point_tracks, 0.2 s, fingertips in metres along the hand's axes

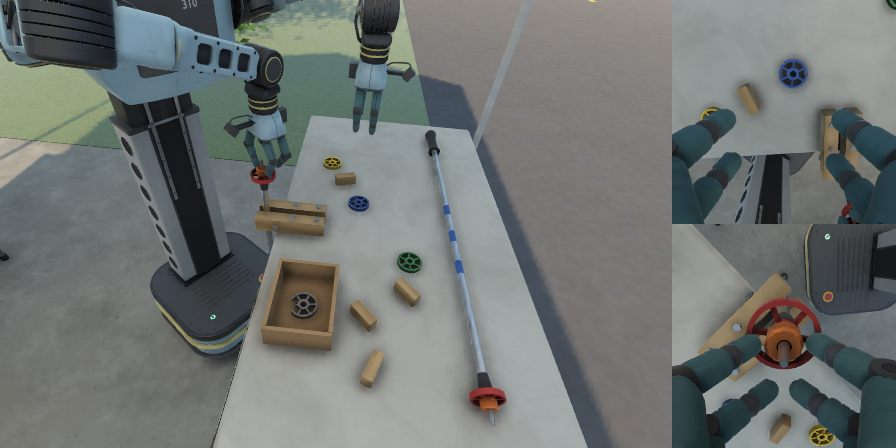R -155 -139 816, -6 72 69, -68 -53 50, 30, tips 18 -23 130, 19 23 131, -19 12 127, -19 -12 127. L 71 -248 831, -6 72 69, -17 67 -72, 67, tips 19 41 131, 19 -42 131, -19 -41 131, -19 41 131. Base. Camera 1399, 6 -72 -69
0: (263.5, 114.2, 0.733)
1: (274.3, 167.7, 0.803)
2: (261.5, 158.0, 0.829)
3 thumb: (0.018, -0.023, 0.130)
4 index: (0.019, 0.023, 0.131)
5 middle: (-0.019, 0.012, 0.127)
6 ring: (-0.019, -0.012, 0.127)
10: (371.7, 65.2, 0.749)
11: (363.1, 126.5, 0.800)
12: (366.9, 109.6, 0.863)
13 thumb: (0.019, 0.041, 0.131)
14 index: (0.019, -0.042, 0.131)
15 middle: (-0.019, -0.041, 0.131)
16 ring: (-0.019, 0.041, 0.131)
base: (0.000, 0.000, 0.000)

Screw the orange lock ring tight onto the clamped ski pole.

0: (259.6, 112.5, 0.737)
1: (275.5, 163.1, 0.816)
2: (253.3, 158.9, 0.823)
3 thumb: (0.018, -0.025, 0.131)
4 index: (0.019, 0.025, 0.131)
5 middle: (-0.019, 0.024, 0.131)
6 ring: (-0.019, -0.024, 0.131)
10: (371.8, 65.2, 0.749)
11: (363.2, 126.5, 0.800)
12: (367.0, 109.5, 0.863)
